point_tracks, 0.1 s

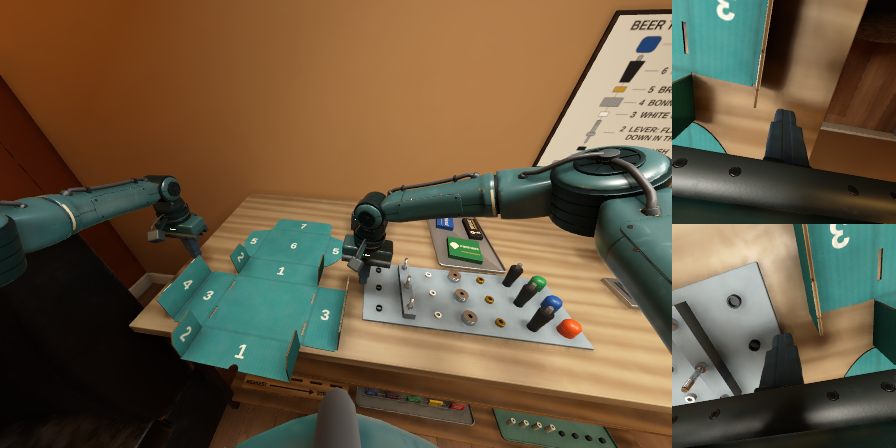R 70 139 576, -2 80 60, -98 -14 15, 0. L -406 84 649, 2 80 60, -98 -10 15, 0. Base. Camera 511, 0 -80 -59
0: (367.3, 242.2, 0.504)
1: (366.3, 277.7, 0.574)
2: (358.5, 276.4, 0.577)
10: (176.7, 218.3, 0.577)
11: (191.8, 251.5, 0.651)
12: (198.0, 252.3, 0.648)
base: (0.000, 0.000, 0.000)

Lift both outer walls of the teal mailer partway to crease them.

0: (363.1, 258.8, 0.470)
1: (362.8, 294.4, 0.541)
2: (354.5, 292.9, 0.544)
10: (164.4, 231.9, 0.543)
11: (181.9, 265.2, 0.617)
12: (188.3, 266.1, 0.614)
